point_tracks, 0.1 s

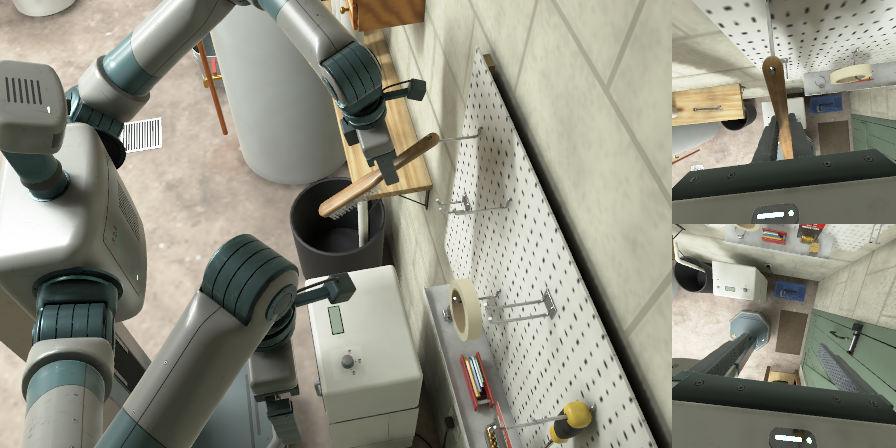R -65 198 809, 5 56 83, 17 81 -56, 128. L 94 -93 1134, 28 47 84, 20 83 -53, 19. Camera 1308, -5 -56 -83
0: (270.3, 341.3, 0.710)
1: (276.2, 327.1, 0.851)
2: (290.7, 438.8, 0.768)
10: (372.7, 130.4, 1.033)
11: (390.9, 179.3, 1.124)
12: (385.5, 162.0, 1.144)

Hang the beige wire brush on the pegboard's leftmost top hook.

0: (270.6, 341.0, 0.710)
1: (276.5, 327.0, 0.851)
2: (291.1, 438.5, 0.768)
10: (370.0, 138.4, 1.050)
11: (397.7, 178.1, 1.140)
12: (394.7, 168.8, 1.152)
